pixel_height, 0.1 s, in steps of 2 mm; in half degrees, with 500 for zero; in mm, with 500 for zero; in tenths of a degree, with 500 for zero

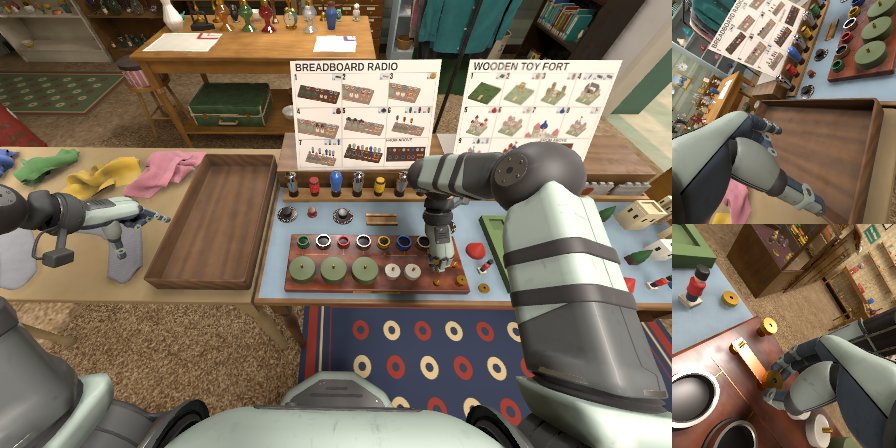R 255 584 315, 0 100 0, 12 0 -99, 17, tips 12 23 104, 20 53 106, 6 53 105, -9 36 47. L -380 422 282, 0 100 0, -52 0 -86, 61, tips 12 11 103, 13 -89 104, 5 -36 62, -9 -34 55. Base. Camera 1398, 0 80 59, 100 0 0

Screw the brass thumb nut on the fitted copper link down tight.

R434259406500497500485t502509498i499495498m500496499r500500500 L144235488500500500501t500500500i500499500m500500500r500500500 B500500500
